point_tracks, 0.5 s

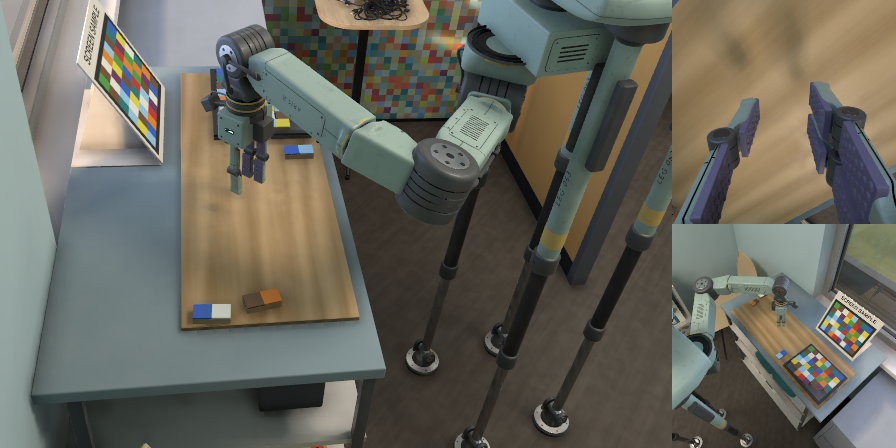R -160 -82 1292, -9 74 66, 52 -54 66, 38. Base. Camera 879, 9 -74 -66
0: (244.4, 118.9, 1.212)
1: (234.0, 184.3, 1.273)
2: (253.9, 168.0, 1.311)
base: (0.000, 0.000, 0.000)

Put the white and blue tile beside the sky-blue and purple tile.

0: (226.3, 172.0, 1.104)
1: (221.7, 242.9, 1.162)
2: (233.1, 219.5, 1.205)
